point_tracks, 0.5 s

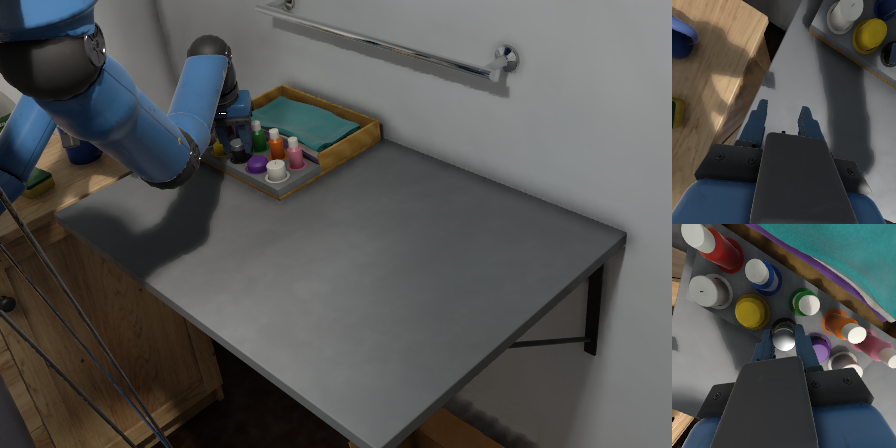R -197 -159 1656, 14 65 75, 99 -4 -15, 31. L -421 -149 1631, 28 55 78, 87 19 -45, 46. Base. Camera 846, -12 -82 -57
0: (222.3, 98.3, 1.566)
1: (224.5, 144.4, 1.660)
2: (249.0, 143.1, 1.652)
10: (90.6, 107.2, 1.537)
11: (134.7, 149.8, 1.617)
12: (109.6, 145.0, 1.646)
base: (0.000, 0.000, 0.000)

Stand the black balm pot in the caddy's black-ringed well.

0: (222.4, 100.1, 1.568)
1: (226.0, 146.0, 1.661)
2: (247.6, 144.9, 1.654)
10: (90.7, 107.2, 1.537)
11: (134.7, 149.9, 1.617)
12: (109.6, 145.0, 1.646)
